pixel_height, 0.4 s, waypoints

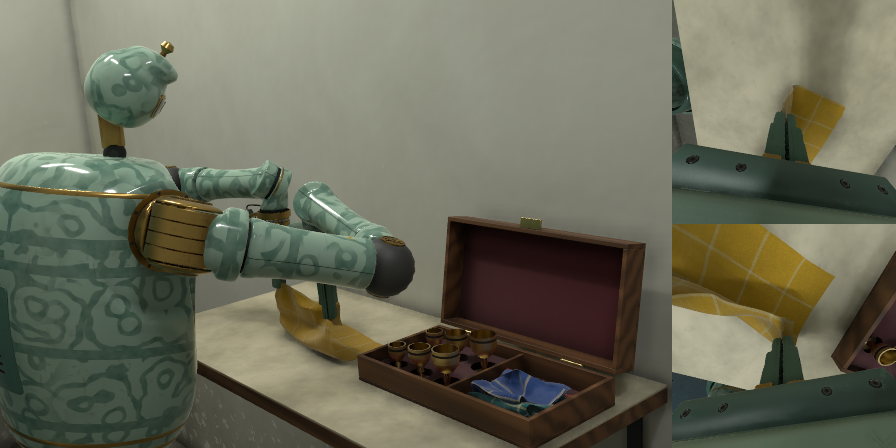R -52 493 1498, 3 100 1, 94 -2 -33, 2. L -158 469 1650, -2 100 -2, 82 3 57, 2. Base. Camera 586, -2 21 98, 100 8 0

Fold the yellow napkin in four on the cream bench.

R336309092500501500498 L290279116500501500498 B500500500
